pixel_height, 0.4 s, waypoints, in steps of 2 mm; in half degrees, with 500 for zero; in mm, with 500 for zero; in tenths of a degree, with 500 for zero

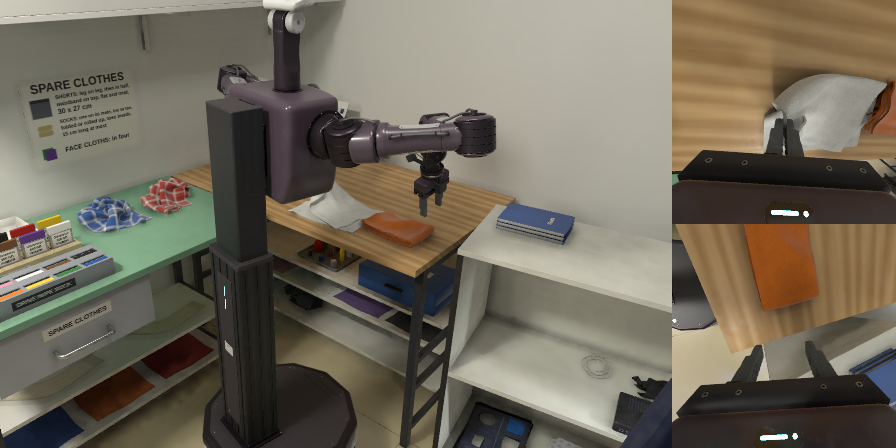R 308 697 1580, 11 96 24, 72 -24 65, 60. L -46 733 1980, 11 99 -9, 76 -14 -63, 3. Base. Camera 1661, 1 43 90, 100 -2 0

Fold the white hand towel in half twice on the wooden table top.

R425205482497484501497 L319170464500500499497 B500500500
